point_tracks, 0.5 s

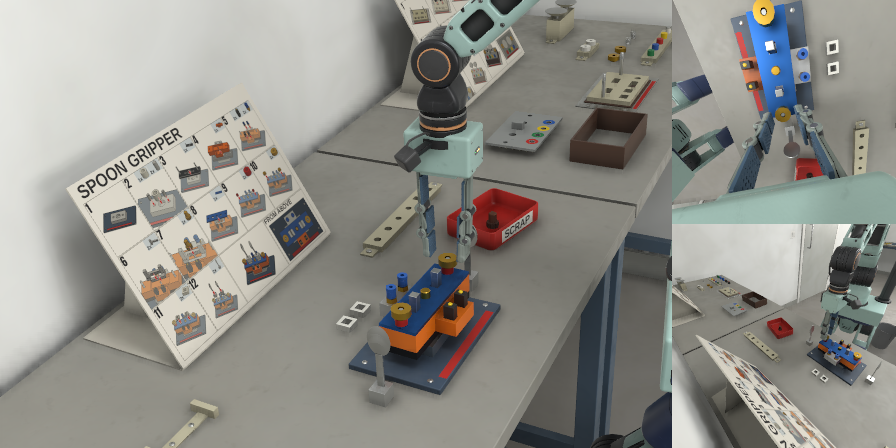R 158 27 1361, 8 87 48, -90 -15 42, 38. Base. Camera 814, -8 -87 -48
0: (443.2, 166.8, 1.303)
1: (464.3, 245.2, 1.349)
2: (426.1, 238.8, 1.373)
base: (0.000, 0.000, 0.000)

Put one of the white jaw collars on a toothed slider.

0: (371.7, 158.1, 1.310)
1: (395.0, 236.6, 1.355)
2: (358.8, 229.7, 1.381)
